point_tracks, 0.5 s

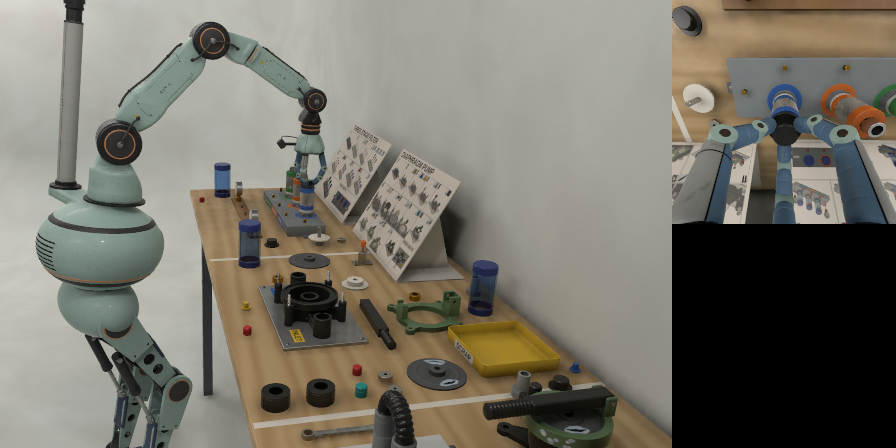R -89 -137 2053, -7 95 30, 25 -28 93, 25, tips 0 -19 146, 18 11 146, -18 11 146. Base. Camera 641, 5 -95 -30
0: (308.8, 141.6, 2.017)
1: (304.5, 180.9, 2.032)
2: (308.7, 177.9, 2.074)
3: (0.000, -0.019, 0.146)
4: (0.018, 0.011, 0.146)
5: (-0.018, 0.011, 0.146)
base: (0.000, 0.000, 0.000)

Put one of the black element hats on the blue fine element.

0: (308.7, 142.8, 2.018)
1: (304.5, 182.1, 2.034)
2: (308.5, 179.1, 2.075)
3: (0.000, -0.020, 0.146)
4: (0.018, 0.012, 0.146)
5: (-0.019, 0.012, 0.146)
